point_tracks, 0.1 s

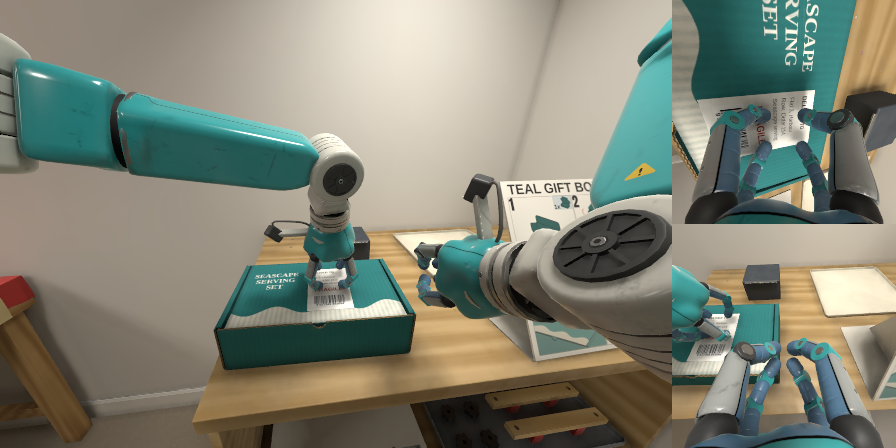R 137 67 315, -9 17 98, 72 69 -6, 14, tips 0 -14 123, 14 0 123, 0 13 123, -14 0 123. L -12 93 420, -2 77 64, -77 -42 48, 45, tips 0 29 123, 28 0 123, 0 -29 123, -29 0 123. Base. Camera 336, 0 -94 -35
0: (501.8, 276.3, 0.197)
1: (423.3, 262.4, 0.316)
2: (441.1, 279.2, 0.314)
3: (0.000, -0.014, 0.123)
4: (0.014, 0.000, 0.123)
5: (0.000, 0.013, 0.123)
6: (-0.014, 0.000, 0.123)
10: (329.1, 223.3, 0.344)
11: (316.0, 263.8, 0.436)
12: (342.2, 281.9, 0.405)
13: (0.000, 0.029, 0.123)
14: (0.028, 0.000, 0.123)
15: (0.000, -0.029, 0.123)
16: (-0.029, 0.000, 0.123)
base: (0.000, 0.000, 0.000)

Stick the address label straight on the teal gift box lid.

0: (501.9, 276.4, 0.197)
1: (423.3, 262.5, 0.316)
2: (441.1, 279.2, 0.314)
3: (0.000, -0.013, 0.123)
6: (-0.014, 0.000, 0.124)
10: (329.6, 228.6, 0.332)
11: (315.7, 269.1, 0.424)
12: (343.3, 288.6, 0.392)
14: (0.035, 0.000, 0.125)
15: (0.000, -0.031, 0.123)
16: (-0.030, 0.000, 0.124)
